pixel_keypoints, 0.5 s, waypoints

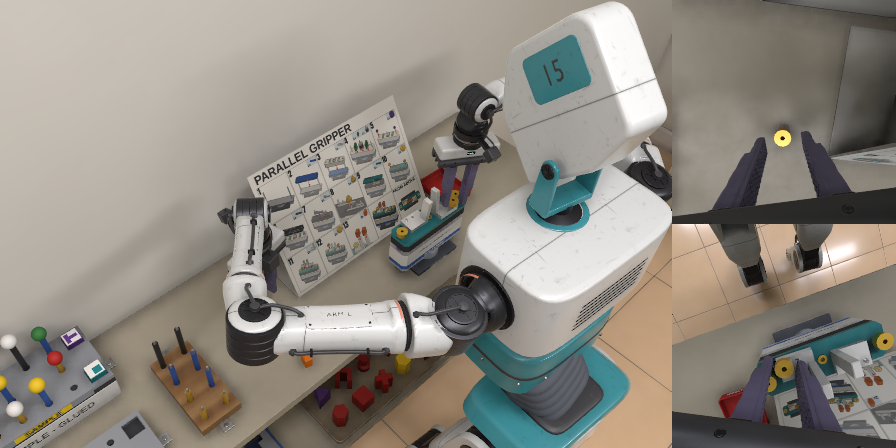R 262 -57 1491, -5 69 72, -97 13 -20, 30. L -157 154 1444, 0 67 74, 55 -62 55, 46. Base. Camera 2070, 0 -67 -74

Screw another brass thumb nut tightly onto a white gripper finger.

R625400500617449508615473492 L422553500 B500500500
